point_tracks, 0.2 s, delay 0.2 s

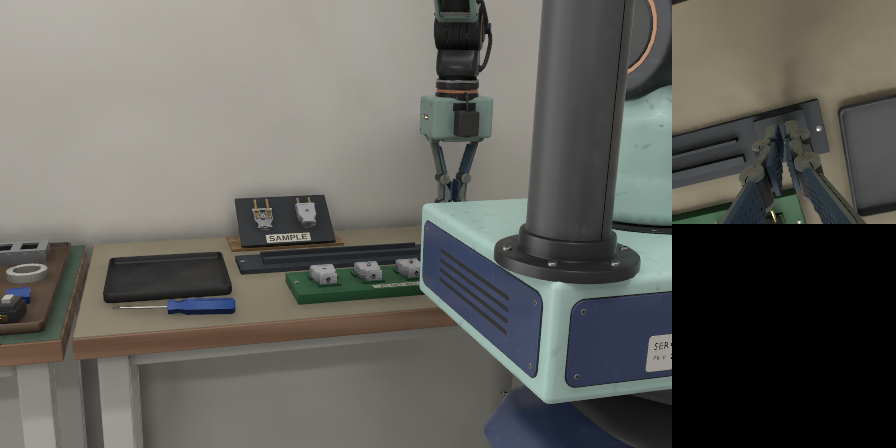R 179 -14 1158, -1 97 25, 97 -5 24, 5. Base. Camera 1179, 1 -97 -25
0: (453.7, 136.7, 1.128)
1: (442.5, 214.1, 1.155)
2: (457.5, 213.3, 1.161)
base: (0.000, 0.000, 0.000)

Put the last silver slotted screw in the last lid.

0: (411.0, 125.6, 1.056)
1: (402.0, 208.4, 1.083)
2: (415.0, 207.7, 1.088)
